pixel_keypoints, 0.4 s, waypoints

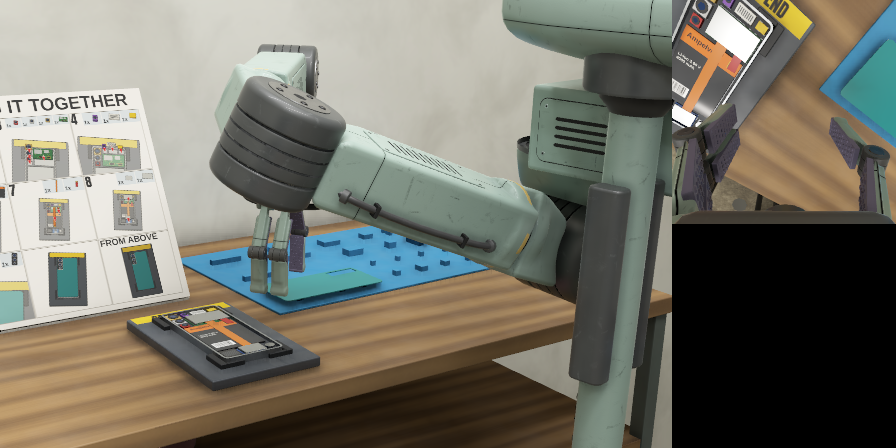R -65 60 1328, -3 97 25, 30 -23 93, 88. Base. Camera 477, 3 -97 -26

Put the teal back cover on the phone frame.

R470414555473567555463531553 B500500500
